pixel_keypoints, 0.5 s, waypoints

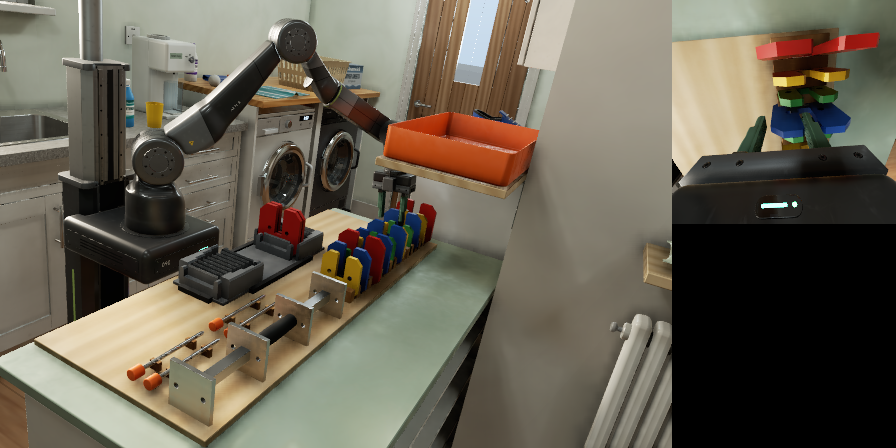R 156 -26 1491, -5 95 30, 87 19 -45, 51. Base. Camera 573, 14 -93 -35

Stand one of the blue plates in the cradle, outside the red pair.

R556414499543474498560479503 B500500500
